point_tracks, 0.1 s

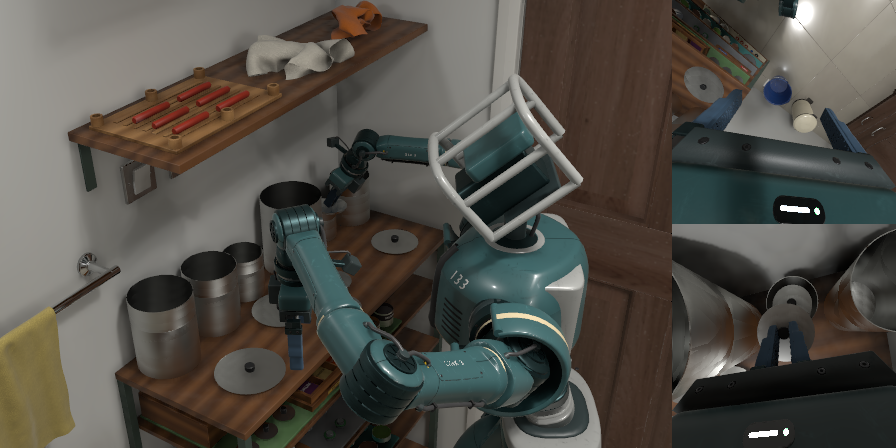R -12 -62 2192, -41 62 67, 54 -43 73, 15. L -57 185 1369, 2 86 50, -7 50 -86, 110. Base. Camera 1176, -2 -86 -50
0: (349.8, 168.1, 2.112)
1: (326.6, 201.7, 2.180)
2: (334.0, 196.2, 2.205)
10: (296.6, 275.6, 1.309)
11: (295.2, 363.4, 1.313)
12: (304.1, 313.5, 1.425)
base: (0.000, 0.000, 0.000)

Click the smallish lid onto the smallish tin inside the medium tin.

0: (341.9, 163.5, 2.131)
1: (323.7, 198.2, 2.202)
2: (327.9, 195.1, 2.216)
10: (296.7, 275.6, 1.309)
11: (295.3, 363.4, 1.313)
12: (304.1, 313.5, 1.425)
